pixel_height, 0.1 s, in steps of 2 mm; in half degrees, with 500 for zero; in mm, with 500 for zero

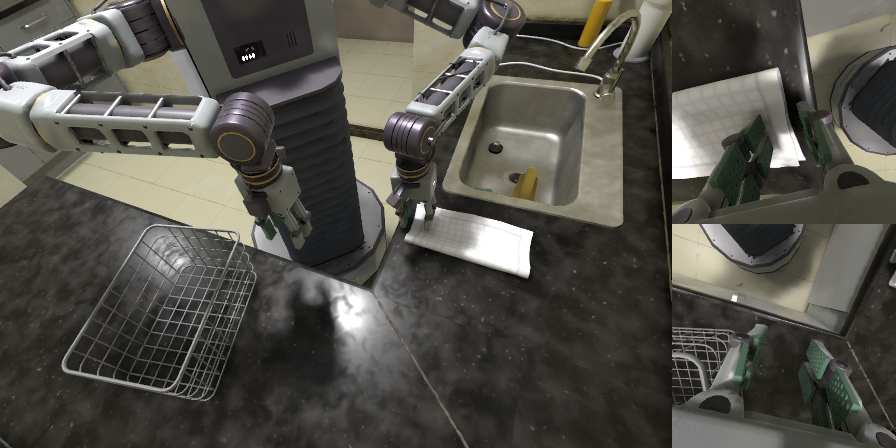R -165 499 385, 0 100 0, 91 0 -42, 51. L 98 637 495, 10 99 -4, -92 10 37, 42. Camera 1408, -11 78 61, 99 14 0

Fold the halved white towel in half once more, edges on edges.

R286228454 L416217383500500499461
